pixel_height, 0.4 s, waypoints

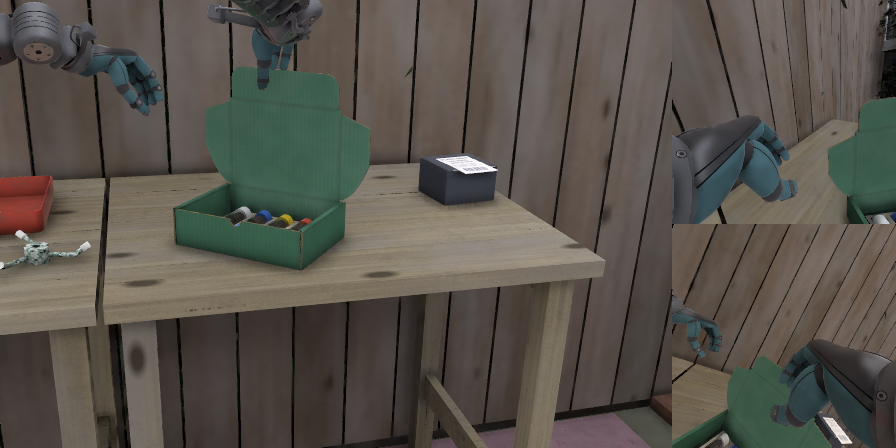R -103 160 1110, -16 85 51, 4 -51 86, 33, tips 15 23 124, 21 71 125, 4 72 125, -12 70 122. L -328 247 1302, 53 83 14, -22 29 -93, 30, tips 15 -24 125, 21 -69 126, 4 -69 125, -12 -70 122. Base. Camera 458, 1 34 94, 100 -3 0

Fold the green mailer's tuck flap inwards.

R281063301497516509491t500504500i500497499m500497500r500499500 L170106202478505490487t500493498i500505499m500502500r500501500
